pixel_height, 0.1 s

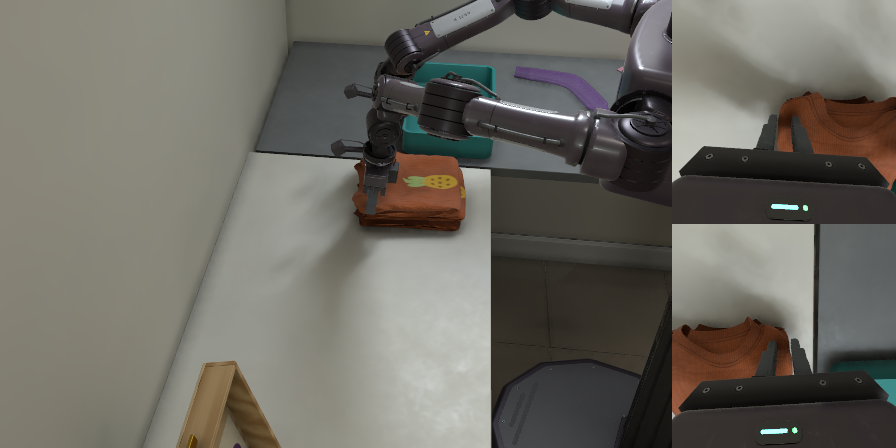R 79 1174 1589, -17 99 2, 10 0 99, 20. L 62 1173 1394, -10 99 1, 10 0 100, 20. Base. Camera 1245, -1 66 75, 100 1 0

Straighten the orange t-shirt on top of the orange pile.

R375146084 L370199084 B500500500
